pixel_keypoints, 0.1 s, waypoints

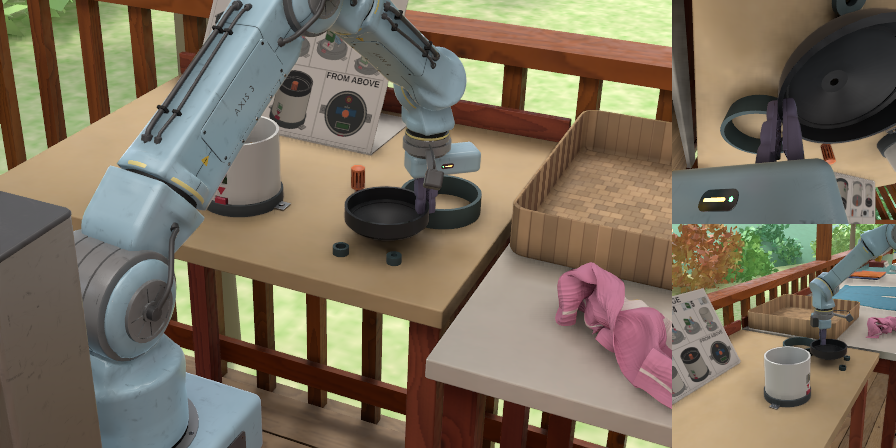R 130 -29 1576, 0 88 47, -97 12 -22, 4. Camera 1572, 0 -88 -47

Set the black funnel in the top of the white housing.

R588344497591455497579458497
